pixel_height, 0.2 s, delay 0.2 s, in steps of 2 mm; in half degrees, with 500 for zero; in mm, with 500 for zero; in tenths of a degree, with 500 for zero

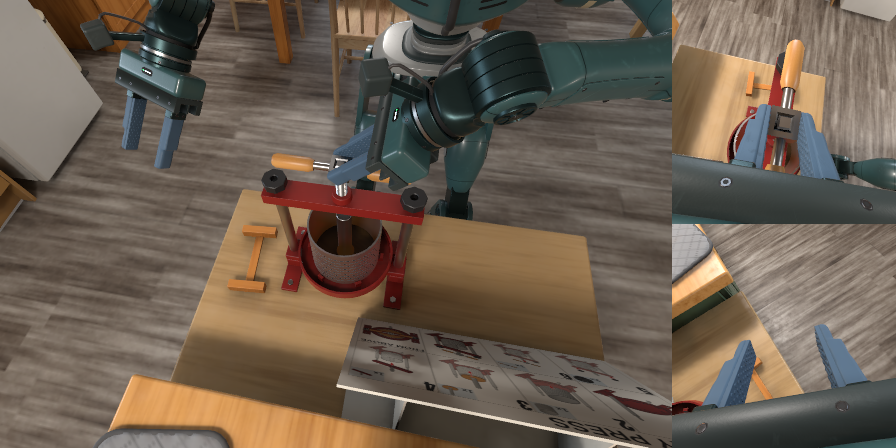R -286 403 363, -39 71 -58, -84 -1 54, 56. L -8 375 305, -70 70 14, 20 0 98, 26. Base. Camera 1472, -4 86 50, 100 4 0

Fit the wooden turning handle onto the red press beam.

R146149535 L341166547500500500474 B500500500
